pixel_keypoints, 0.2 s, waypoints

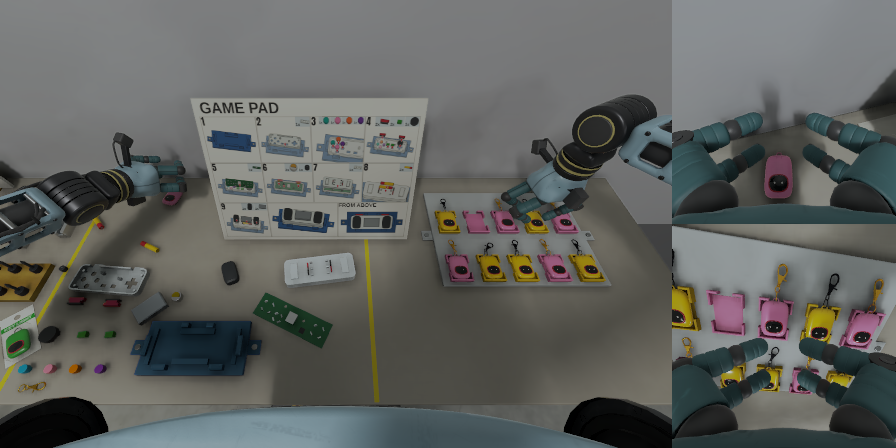R 391 -18 588, 2 55 83, 99 -12 6, 26, tips 18 -21 109, 19 21 109, -19 21 109, -19 -21 109. L -375 -128 662, 22 -40 89, 97 21 -14, 37, tips 18 27 111, 19 -27 111, -19 -27 111, -19 27 111. Base. Head 0 56. Camera 1323, 0 -56 -83

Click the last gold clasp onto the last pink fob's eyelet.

R688441466649505468665497473t500505500i500496500m500496500r500504500 L292436500349419499325412501t500500500i500500500m500500500r500500500 E500500
